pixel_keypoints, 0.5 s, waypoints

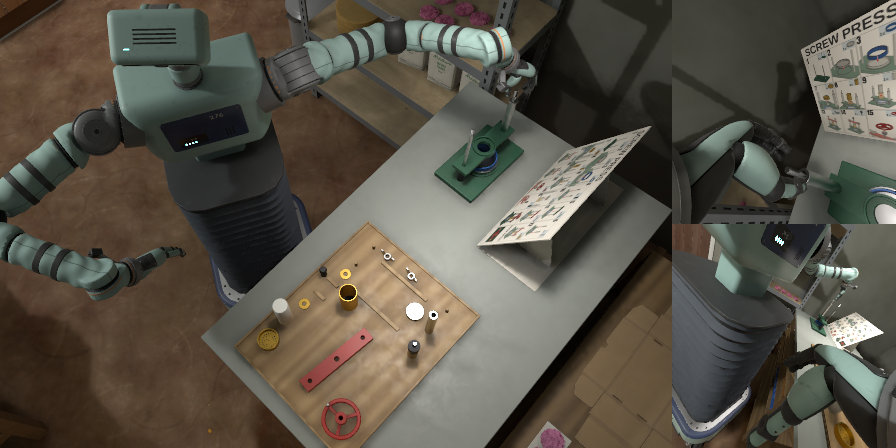R -428 94 1403, -2 21 98, 85 -51 13, 81, tips 13 -10 103, 18 89 104, 3 90 105. L 463 -339 1455, 5 45 89, -96 28 -8, 35, tips 13 -16 105, 18 -63 106, 4 -64 105. Base. Camera 1447, -6 -45 -89

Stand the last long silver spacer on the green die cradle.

R312544500 L672318431648361442675369431t500504500i500496500m500498500 B500500500
